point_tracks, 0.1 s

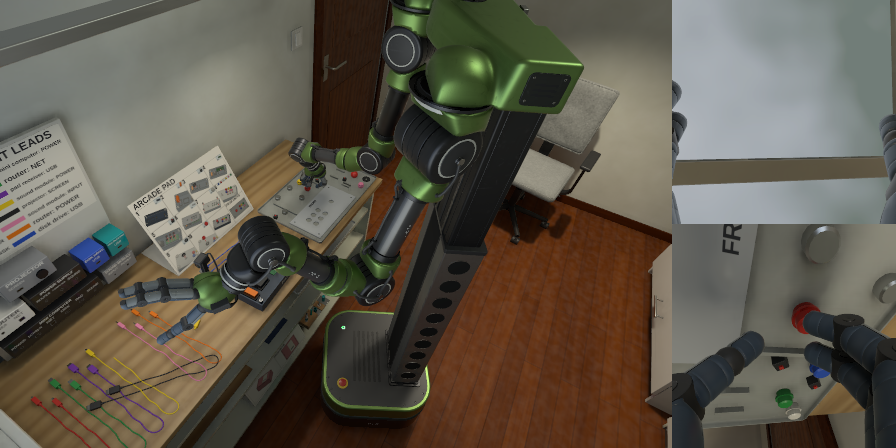R -102 -174 1720, -15 40 90, -96 -27 -4, 26, tips 0 -22 146, 12 21 147, -12 21 147. L -321 163 676, -89 37 -27, 5 65 76, 126, tips 0 75 145, 12 -74 147, -12 -74 147. Base. Camera 1184, 7 -69 -72
0: (314.5, 168.6, 1.611)
1: (316.8, 184.6, 1.721)
2: (306.6, 181.8, 1.719)
3: (0.000, -0.022, 0.146)
4: (0.012, 0.021, 0.147)
5: (-0.012, 0.021, 0.147)
10: (215.9, 289.0, 0.708)
11: (164.0, 336.7, 0.731)
12: (129.3, 296.2, 0.621)
13: (0.000, 0.075, 0.145)
14: (0.012, -0.074, 0.147)
15: (-0.012, -0.074, 0.147)
base: (0.000, 0.000, 0.000)

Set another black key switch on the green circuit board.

0: (314.3, 160.2, 1.657)
1: (320.0, 175.9, 1.766)
2: (311.3, 171.1, 1.774)
10: (216.0, 288.8, 0.709)
11: (164.0, 336.5, 0.732)
12: (129.5, 296.0, 0.621)
base: (0.000, 0.000, 0.001)
